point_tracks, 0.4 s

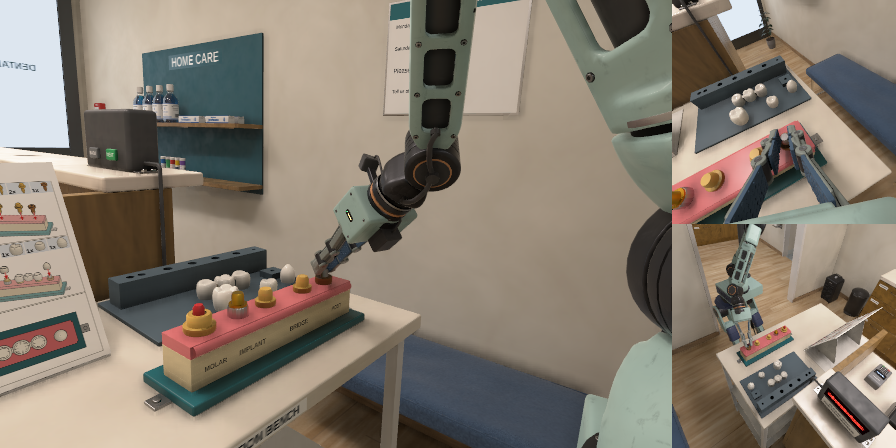R -15 64 707, -47 53 71, 80 -10 60, 15. Camera 315, 4 -98 -20
0: (362.7, 223.6, 0.623)
1: (317.6, 262.6, 0.697)
2: (334.2, 259.5, 0.718)

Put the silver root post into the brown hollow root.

0: (362.3, 224.0, 0.623)
1: (314.4, 263.9, 0.694)
2: (337.3, 259.4, 0.722)
